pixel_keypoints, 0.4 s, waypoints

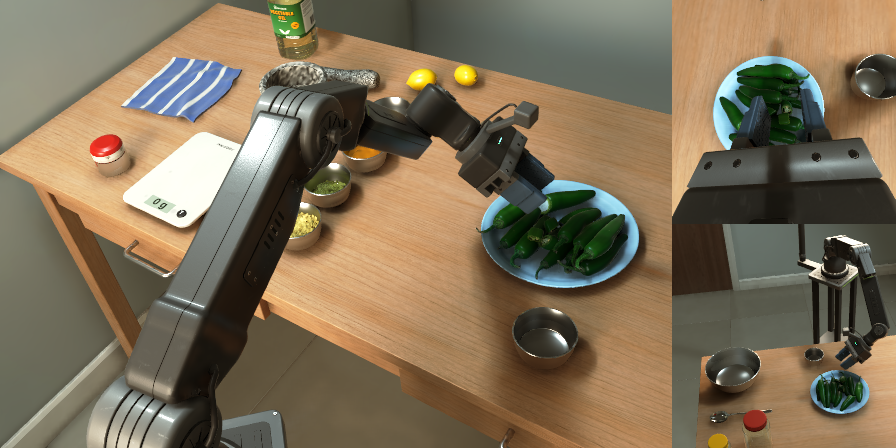R 278 -47 1053, 79 61 10, -41 63 -66, 38. Camera 857, -14 -71 -69

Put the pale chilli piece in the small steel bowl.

R632394531704449524693487528
